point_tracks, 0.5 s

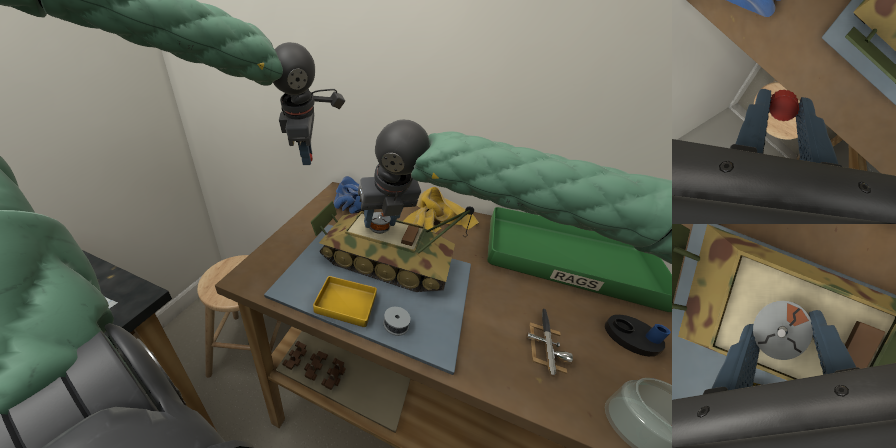R 99 -8 651, -5 57 82, 99 -7 11, 46. L -72 -169 718, 6 59 80, -4 80 -59, 25. Camera 481, 0 -83 -56
0: (390.0, 183.1, 0.552)
1: (364.6, 220.6, 0.648)
2: (393.5, 218.4, 0.655)
10: (298.4, 110.6, 0.622)
11: (305.2, 160.7, 0.705)
12: (306.9, 148.6, 0.731)

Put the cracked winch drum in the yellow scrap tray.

0: (392.0, 166.2, 0.533)
1: (367.7, 207.1, 0.629)
2: (393.0, 205.3, 0.635)
10: (298.3, 110.5, 0.621)
11: (305.6, 157.2, 0.712)
12: (306.4, 151.9, 0.724)
